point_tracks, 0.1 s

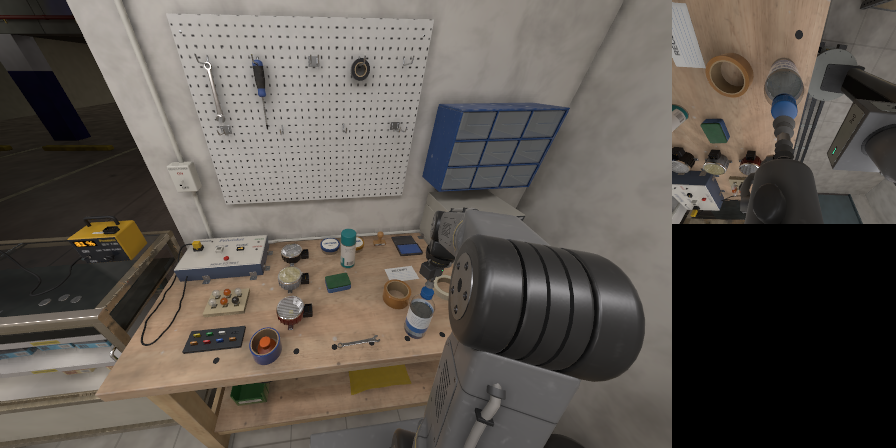R 264 173 633, 0 83 56, 45 50 -74, 0. Base. Camera 723, 0 -83 -56
0: (439.7, 252.1, 0.566)
1: (425.9, 281.8, 0.640)
2: (431.2, 286.8, 0.625)
base: (0.000, 0.000, 0.000)

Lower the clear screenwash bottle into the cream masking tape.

0: (438.4, 256.1, 0.572)
1: (424.9, 285.0, 0.647)
2: (430.2, 290.0, 0.632)
